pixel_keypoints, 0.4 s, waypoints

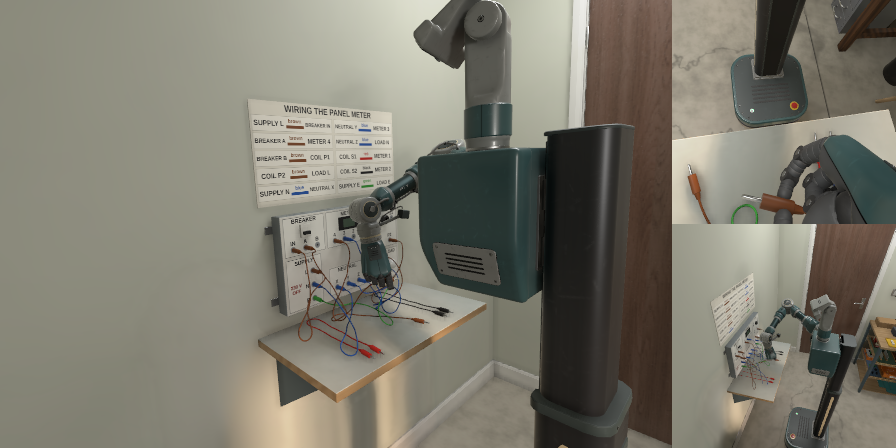R 142 169 980, 22 72 66, 7 66 -75, 1, tips 16 35 106, 22 56 108, 7 45 62, -10 43 55, -22 42 50. Base. Camera 474, -6 -99 -15

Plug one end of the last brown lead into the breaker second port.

R541526487533565490535570498t502511494i499488493m500500500r500500500l500500500 B500500500
